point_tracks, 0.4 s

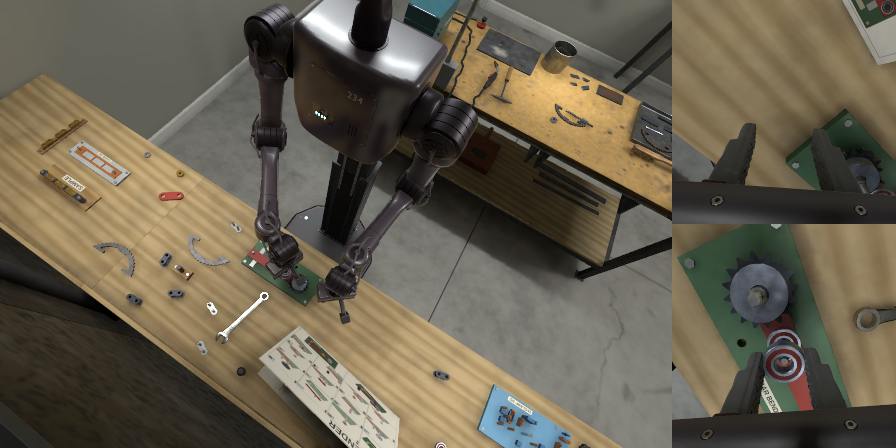R -168 155 1109, -12 42 90, -76 55 -35, 34. L -11 236 1067, -11 41 90, -98 8 -16, 47. Base. Camera 1967, 11 -42 -90
0: (283.4, 258.0, 1.001)
1: (290.7, 264.8, 1.118)
2: (277.6, 274.6, 1.099)
10: (335.9, 288.2, 0.958)
11: (321.1, 298.2, 1.062)
12: (341.9, 295.8, 1.072)
base: (0.000, 0.000, 0.000)

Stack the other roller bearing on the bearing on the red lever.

0: (283.4, 258.5, 1.006)
1: (290.1, 265.9, 1.123)
2: (278.4, 274.5, 1.106)
10: (335.9, 288.1, 0.958)
11: (321.1, 298.2, 1.062)
12: (341.9, 295.8, 1.072)
